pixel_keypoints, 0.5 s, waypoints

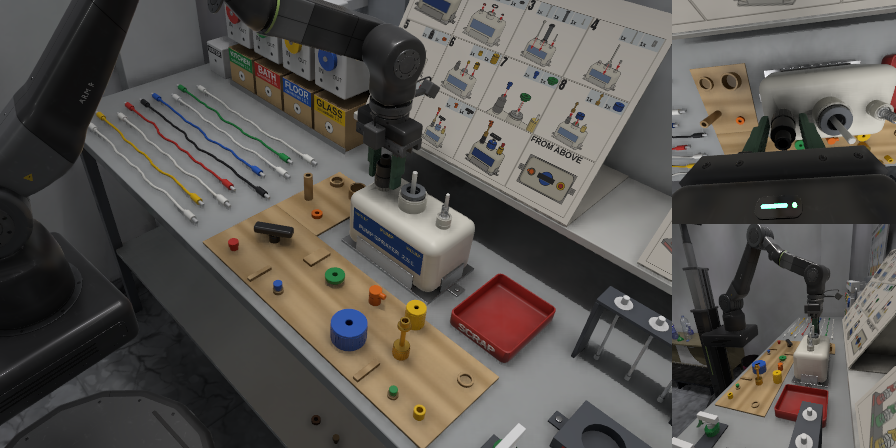R 87 -87 1006, -1 76 65, 66 49 -57, 42. Base. Camera 1510, 1 -76 -65

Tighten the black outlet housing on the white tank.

R552337500531427481565425520 B500500500
